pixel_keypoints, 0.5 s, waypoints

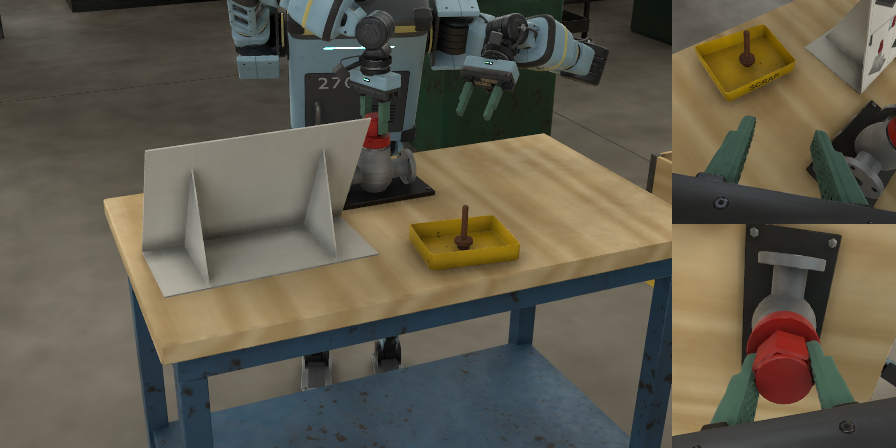R 84 -213 1984, 1 91 42, -66 -31 69, 41. L 291 -237 1928, -39 87 -30, -85 -21 48, 50. Base. Camera 807, -1 -91 -42

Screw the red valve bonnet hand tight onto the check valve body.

R538271501549359496527345505 L655261500
